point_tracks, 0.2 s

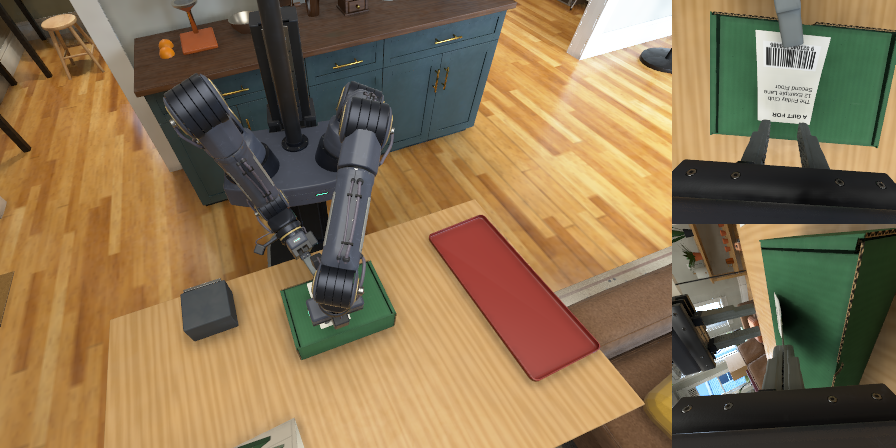R -39 136 885, 55 83 -8, -11 17 98, 0. L -3 211 821, -1 46 89, 94 -29 16, 32. Base. Camera 901, -6 -62 -78
0: (292.9, 237.3, 0.894)
1: (319.4, 277.5, 0.875)
2: (318.9, 277.6, 0.895)
10: (334.1, 300.7, 0.714)
11: (344.1, 310.6, 0.825)
12: (323.0, 318.1, 0.816)
base: (0.000, 0.000, 0.000)

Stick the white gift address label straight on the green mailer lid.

0: (293.9, 240.6, 0.906)
1: (320.0, 280.3, 0.887)
2: (319.4, 280.3, 0.906)
10: (333.3, 299.6, 0.729)
11: (343.2, 309.5, 0.840)
12: (322.5, 316.9, 0.832)
